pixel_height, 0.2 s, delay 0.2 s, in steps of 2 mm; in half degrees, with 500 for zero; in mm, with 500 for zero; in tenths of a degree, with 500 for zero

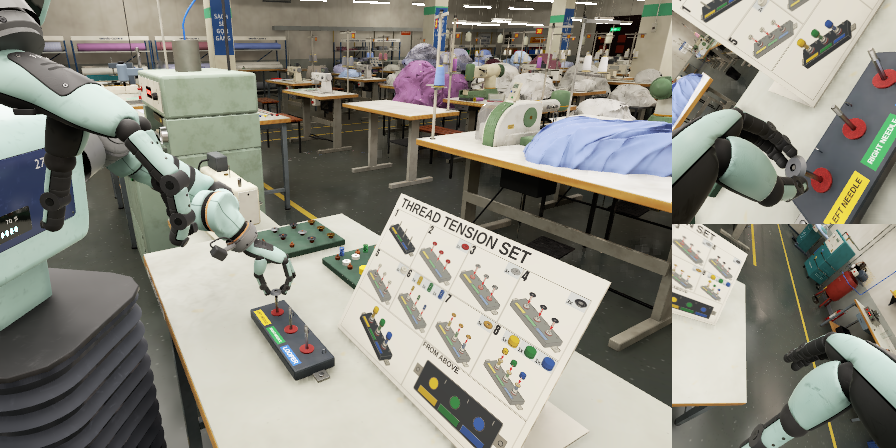R -154 111 292, 0 100 0, 99 0 -15, 81, tips 13 -10 103, 18 89 104, 3 90 105. L -129 458 802, 2 100 0, -97 2 -23, 19, tips 12 -24 104, 20 -57 105, 5 -55 105. Base. Camera 1336, 0 37 93, 100 1 0

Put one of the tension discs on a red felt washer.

L274292435500500500485t501494498i500504499m500502499 B500500500
